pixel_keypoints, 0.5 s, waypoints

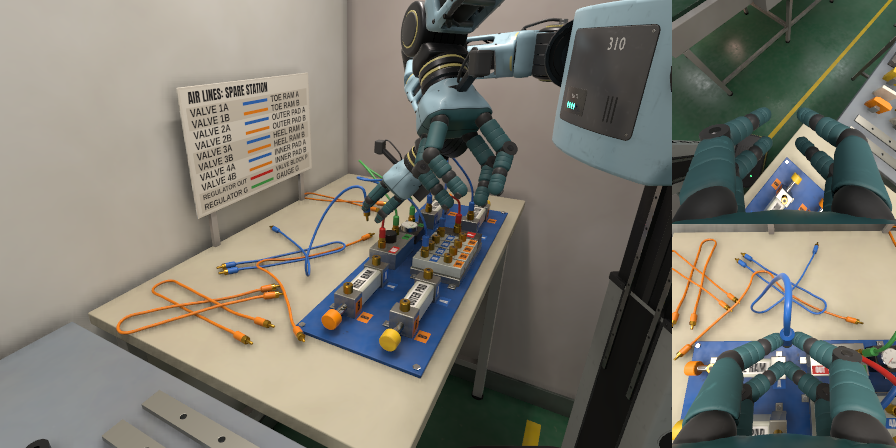R 80 -27 863, -52 59 61, 51 -36 78, 6, tips 18 -8 130, 19 15 131, -19 5 130, -19 -4 130. L 153 -38 473, 12 96 -27, -98 8 -15, 26, tips 19 21 131, 19 -21 131, -19 -21 131, -19 21 131. Base. Camera 495, -2 -92 -40

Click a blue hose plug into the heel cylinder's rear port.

R581462502543518505548513499t501526483i501457467m500463467r500537468 L611313500611451499652447500i500500500m500500499r500500500 B500500500
